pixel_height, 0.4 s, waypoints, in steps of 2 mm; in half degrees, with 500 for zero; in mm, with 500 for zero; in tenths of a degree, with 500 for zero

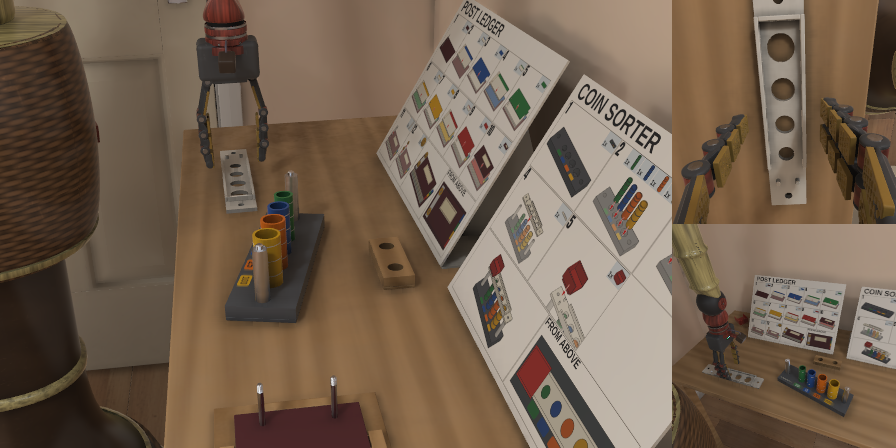R -174 489 1320, 0 100 0, -99 0 -15, 68. Base. Camera 1302, -1 43 90, 100 3 0

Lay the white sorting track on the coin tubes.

R237165394500499500487 B500500500
